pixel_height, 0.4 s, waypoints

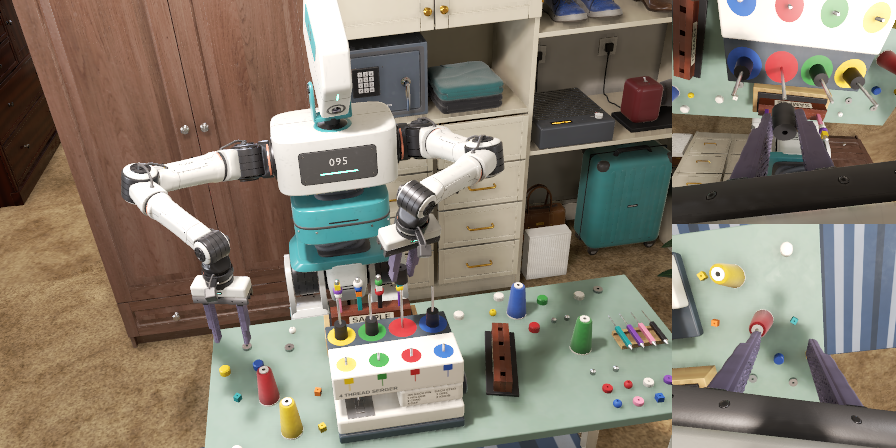R -339 1039 1167, 0 100 -1, -99 0 16, 61. L 70 915 1210, -12 94 32, -93 0 -35, 30. Base. Camera 1270, -5 54 84, 100 9 0

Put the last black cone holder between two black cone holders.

R232336232 L402303268499500500492 B500500500
